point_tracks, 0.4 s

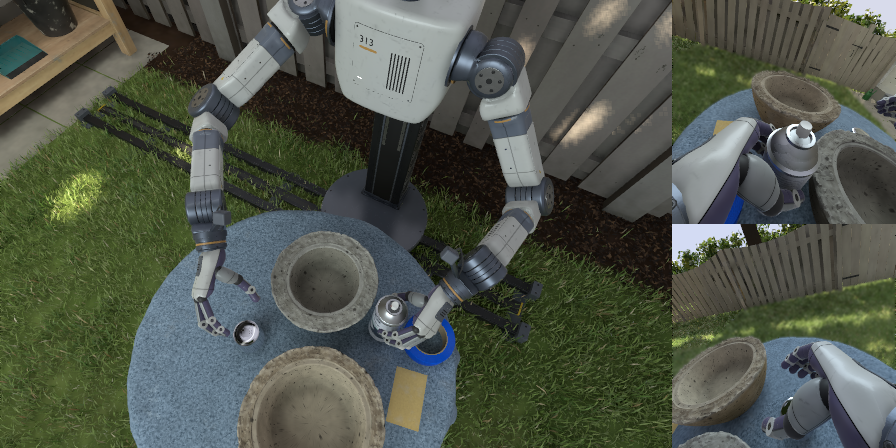R -194 178 749, 62 73 29, -59 67 -44, 72, tips 15 5 125, 21 91 126, 4 92 125, -12 92 122, -28 93 108. L 110 200 803, -79 16 59, 19 -85 49, 57, tips 15 -10 124, 21 -81 125, 4 -83 126, -12 -82 122, -28 -78 109. Base. Camera 898, 1 -49 -87
0: (194.8, 270.2, 0.714)
1: (253.9, 294.6, 0.770)
2: (221.6, 330.2, 0.729)
3: (0.015, 0.005, 0.125)
4: (0.021, 0.091, 0.126)
5: (0.004, 0.092, 0.125)
6: (-0.012, 0.092, 0.122)
7: (-0.028, 0.093, 0.108)
10: (439.5, 315.3, 0.732)
11: (388.4, 299.0, 0.821)
12: (383.9, 333.8, 0.784)
13: (0.015, -0.010, 0.124)
14: (0.021, -0.081, 0.125)
15: (0.004, -0.083, 0.126)
16: (-0.012, -0.082, 0.122)
17: (-0.028, -0.078, 0.109)
base: (0.000, 0.000, 0.000)

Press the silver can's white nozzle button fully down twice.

0: (222.3, 259.7, 0.665)
1: (281.4, 284.8, 0.724)
2: (260.2, 317.2, 0.682)
3: (0.015, 0.010, 0.125)
4: (0.021, 0.084, 0.126)
5: (0.004, 0.084, 0.125)
6: (-0.012, 0.085, 0.122)
7: (-0.027, 0.086, 0.109)
10: (439.5, 315.2, 0.732)
11: (387.9, 302.3, 0.818)
12: (384.4, 330.3, 0.788)
13: (0.016, -0.055, 0.112)
14: (0.020, -0.059, 0.121)
15: (0.005, -0.062, 0.121)
16: (-0.012, -0.075, 0.121)
17: (-0.027, -0.078, 0.109)
